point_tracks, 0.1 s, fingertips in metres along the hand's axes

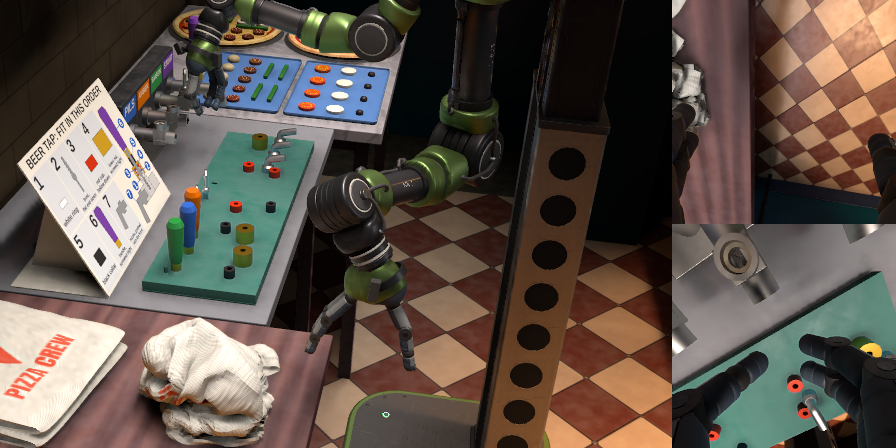R -287 -261 2164, -4 85 53, 55 -42 72, 23, tips 0 -21 146, 12 20 147, -12 20 147. L 37 190 1469, -18 92 35, 98 20 -4, 126, tips 0 75 145, 12 -74 147, -12 -74 147. Base. Camera 994, 6 -87 -50
0: (202.6, 52.9, 2.100)
1: (198.1, 107.5, 2.148)
2: (210.8, 100.8, 2.179)
3 thumb: (0.000, -0.021, 0.146)
4 index: (0.012, 0.020, 0.147)
5 middle: (-0.012, 0.020, 0.147)
10: (375.3, 277.7, 1.427)
11: (408.1, 360.3, 1.466)
12: (312.1, 340.2, 1.471)
13 thumb: (0.000, 0.075, 0.145)
14 index: (0.012, -0.074, 0.147)
15 middle: (-0.012, -0.074, 0.147)
base: (0.000, 0.000, 0.000)

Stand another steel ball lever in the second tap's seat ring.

0: (204.1, 65.6, 2.049)
1: (199.0, 121.6, 2.095)
2: (212.2, 114.8, 2.127)
3 thumb: (0.000, -0.020, 0.146)
4 index: (0.012, 0.019, 0.147)
5 middle: (-0.012, 0.019, 0.147)
10: (375.3, 277.6, 1.427)
11: (408.2, 360.1, 1.466)
12: (312.1, 340.1, 1.471)
